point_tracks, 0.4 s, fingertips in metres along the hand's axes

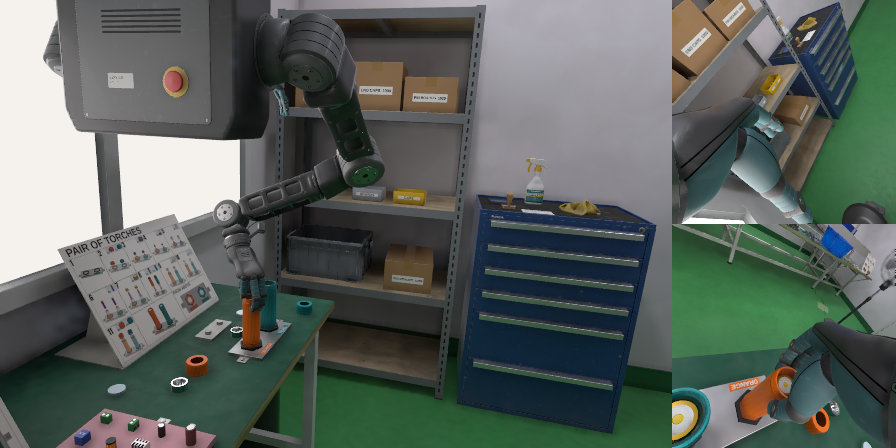R -204 192 1080, -4 97 23, 52 22 -83, 35, tips 14 20 124, 24 69 126, 6 70 125, -10 40 63. L -216 -378 1483, -5 97 23, -77 11 -63, 96, tips 15 12 123, 21 -106 124, 4 -106 125, -13 -107 122. Base. Camera 563, 4 -97 -22
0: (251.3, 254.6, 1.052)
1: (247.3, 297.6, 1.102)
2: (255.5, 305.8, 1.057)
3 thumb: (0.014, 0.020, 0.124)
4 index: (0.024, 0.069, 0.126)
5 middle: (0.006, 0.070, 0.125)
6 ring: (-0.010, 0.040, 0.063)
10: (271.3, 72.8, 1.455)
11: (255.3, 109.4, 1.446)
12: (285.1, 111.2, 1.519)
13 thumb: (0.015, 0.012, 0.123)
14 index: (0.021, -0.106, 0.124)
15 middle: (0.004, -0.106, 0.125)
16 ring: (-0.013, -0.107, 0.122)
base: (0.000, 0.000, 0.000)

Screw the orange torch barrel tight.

0: (250.5, 254.7, 1.051)
1: (253.8, 298.7, 1.097)
2: (247.0, 304.9, 1.059)
3 thumb: (0.018, 0.054, 0.113)
4 index: (0.021, 0.051, 0.119)
5 middle: (0.006, 0.054, 0.119)
6 ring: (-0.010, 0.041, 0.059)
10: (271.3, 72.9, 1.455)
11: (255.3, 109.5, 1.446)
12: (285.1, 111.4, 1.519)
